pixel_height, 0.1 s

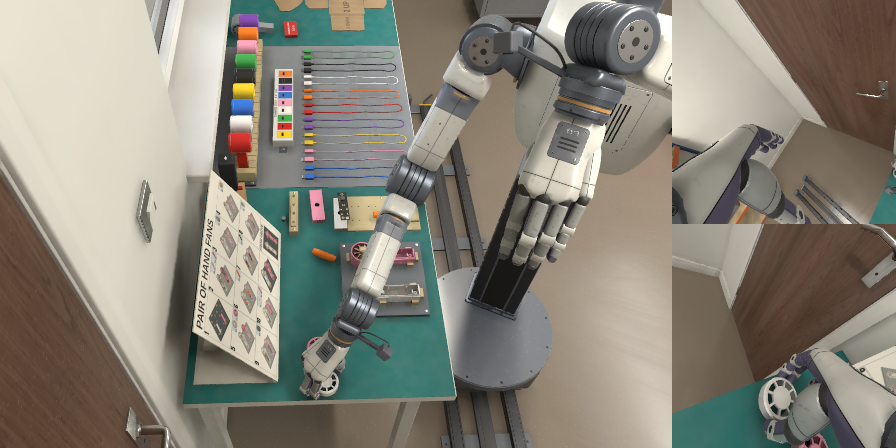R 8 1320 540, 1 100 0, -74 0 -67, 56, tips 15 9 125, 24 80 126, 7 80 125, -10 40 66, -21 39 59. L 243 584 453, 0 100 0, 41 0 91, 96, tips 15 12 123, 21 -106 124, 4 -106 125, -13 -107 122, -28 -104 102. Base. Camera 1342, 2 80 60, 100 -2 0

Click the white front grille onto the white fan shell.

R324381021500500500498t500500500i500494500m500500500r500500500l500500500 B500500500
